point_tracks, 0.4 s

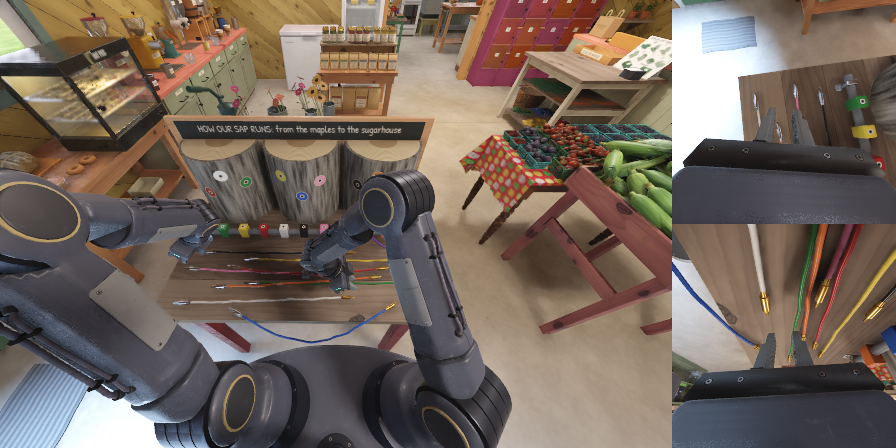R 54 199 756, 50 52 70, -11 -76 64, 23. L -443 86 668, -58 45 68, 23 -72 66, 23. Base. Head 0 50. Camera 773, 0 -64 -77
0: (333.3, 268.5, 0.673)
1: (352.2, 287.9, 0.742)
2: (350.1, 276.0, 0.770)
10: (191.9, 235.4, 0.586)
11: (191.0, 246.3, 0.682)
12: (181.4, 257.9, 0.653)
base: (0.000, 0.000, 0.000)
head: (-0.001, 0.872)

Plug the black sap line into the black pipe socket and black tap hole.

0: (333.6, 249.8, 0.722)
1: (351.2, 269.6, 0.792)
2: (349.3, 259.1, 0.820)
10: (201.5, 229.5, 0.674)
11: (197.7, 240.2, 0.767)
12: (191.0, 250.7, 0.739)
